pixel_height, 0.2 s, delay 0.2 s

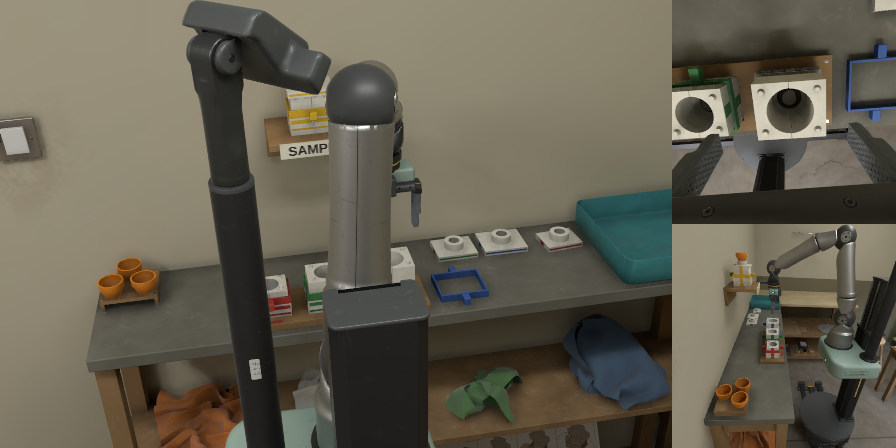R 51 759 1355, -1 100 0, 99 0 15, 110. Base. Camera 936, -3 49 87, 100 6 0

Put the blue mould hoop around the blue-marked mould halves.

R436231149500500500500 B500500500
